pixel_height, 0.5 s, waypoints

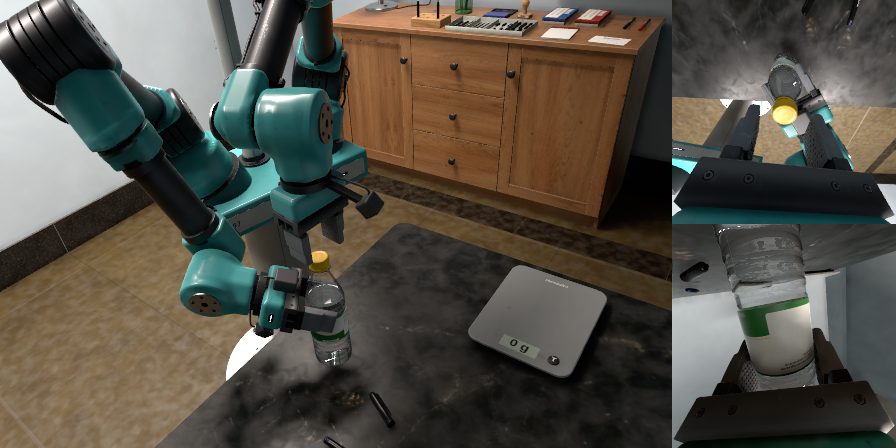R -74 573 593, 95 32 -4, 4 0 100, 57. L -76 445 594, 0 100 0, -72 0 -70, 52. Camera 688, -6 57 82, 99 11 0

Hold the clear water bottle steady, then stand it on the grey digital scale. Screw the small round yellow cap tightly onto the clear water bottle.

R356277162499500500495 L353185299500500500500
